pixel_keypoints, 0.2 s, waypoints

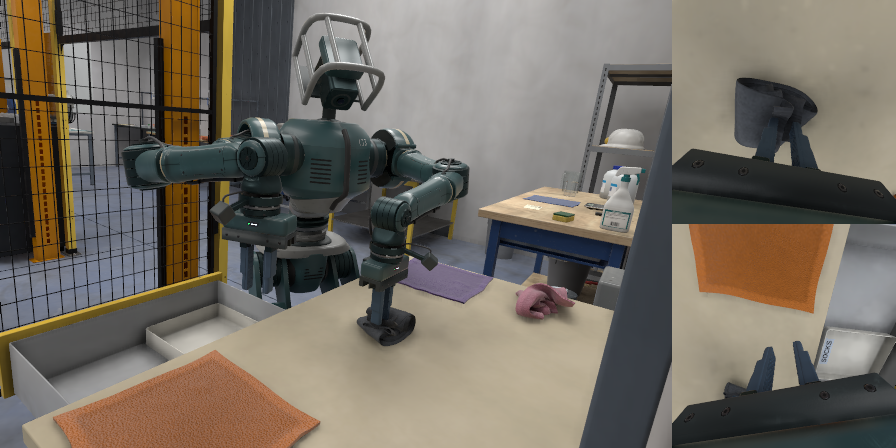R -131 99 705, -8 97 23, -95 -14 26, 26. L 89 184 850, -7 97 24, -60 15 -79, 18. Base. Camera 568, 8 -97 -24

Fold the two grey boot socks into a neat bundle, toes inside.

R424481501 L547551492534642488547631496 B500500500
